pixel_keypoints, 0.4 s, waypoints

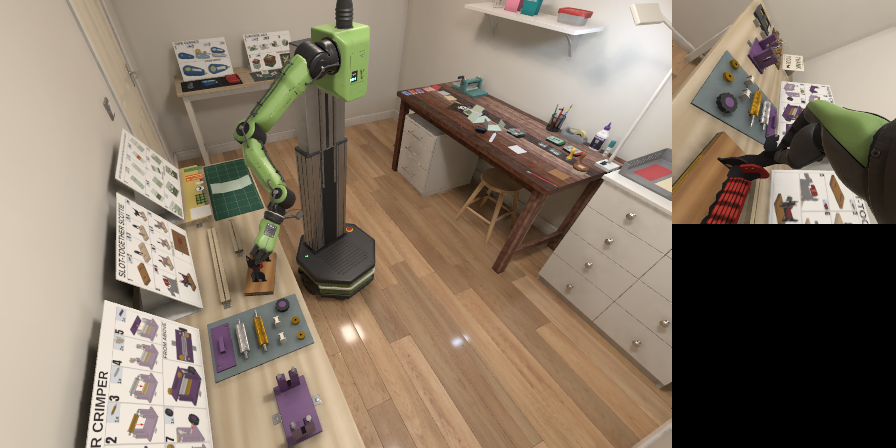R -258 117 1026, -54 69 48, 7 60 -80, 0, tips 16 40 124, 17 53 126, 7 45 63, -10 43 56. Base. Camera 940, 0 -73 -69

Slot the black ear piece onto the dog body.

R437516504422549504421556504t502510497i501489496m500500500r500499501 B500500500
